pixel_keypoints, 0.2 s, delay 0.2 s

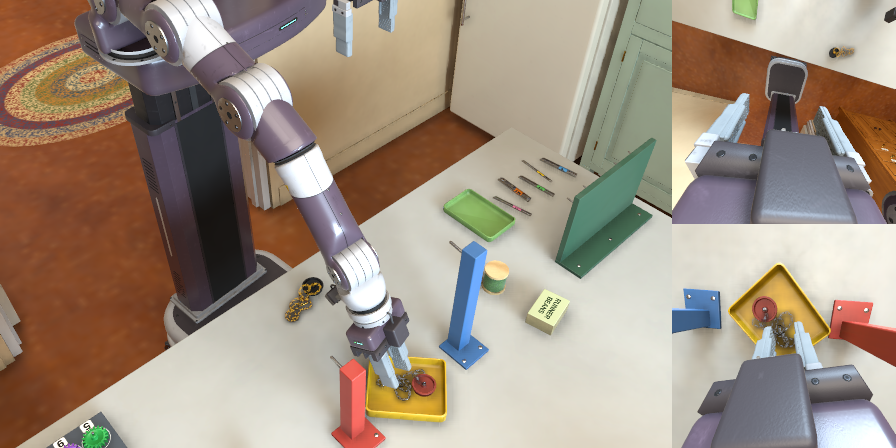R 96 238 1150, 32 81 49, -56 58 -59, 29. L 49 -312 1169, 1 71 71, -69 52 -50, 94. Camera 1034, -1 -71 -71

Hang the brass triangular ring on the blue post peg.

R517578503541641515531682501 L530126500505237500551197500
